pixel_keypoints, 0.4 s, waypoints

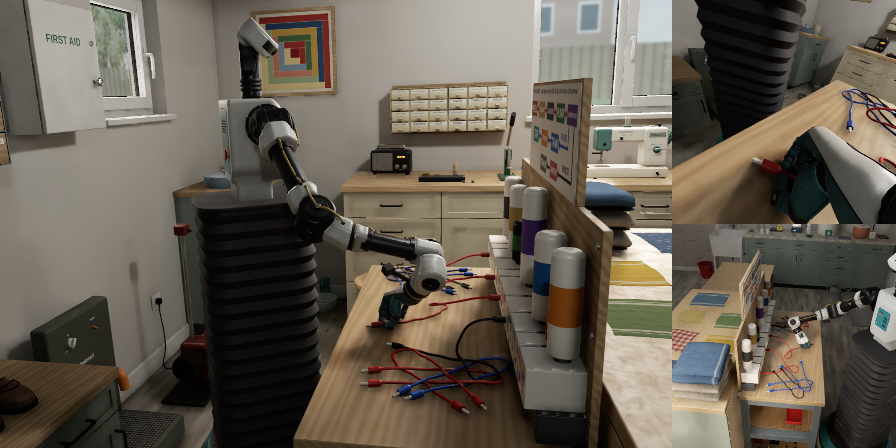R 123 273 1483, -36 92 13, -22 -22 95, 1, tips 18 32 105, 19 52 108, 6 43 74, -10 40 66, -22 39 60. Base. Camera 593, -4 -97 -22

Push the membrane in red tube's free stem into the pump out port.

R562592500547655502545652497t503528483i506477480m500500495r500500495l502500495 B500500500
